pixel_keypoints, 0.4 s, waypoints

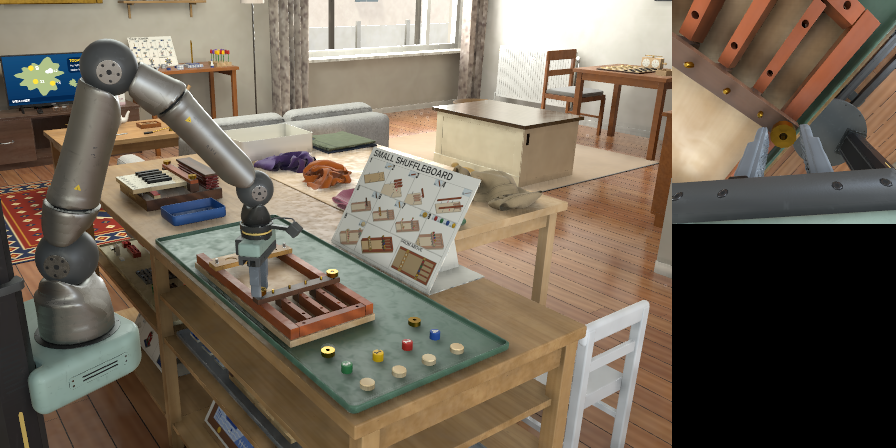R -166 138 1424, 0 94 34, -23 33 -92, 33. Base. Camera 693, 0 -94 -34

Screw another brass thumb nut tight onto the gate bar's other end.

R421516500417586497429599503 B500500500
